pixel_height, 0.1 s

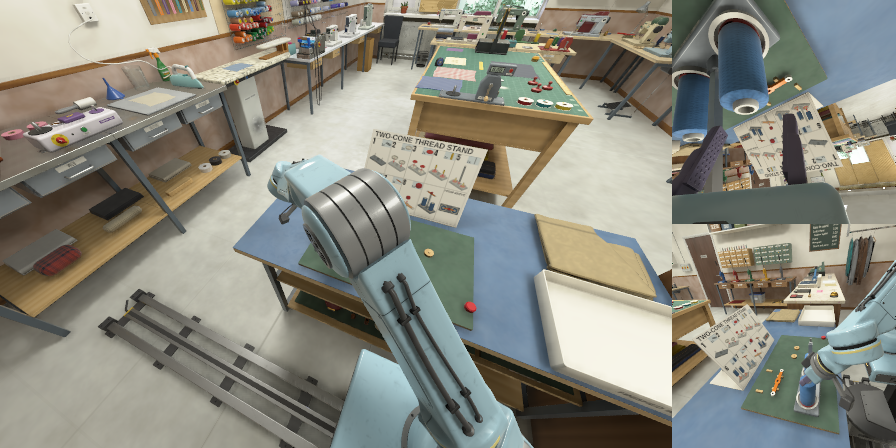R -52 493 513, 32 85 41, -69 -9 71, 64. Base. Head 23 48. Camera 675, 0 74 67, 100 0 0

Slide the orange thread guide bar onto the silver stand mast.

R326194209494519524486 B500500500
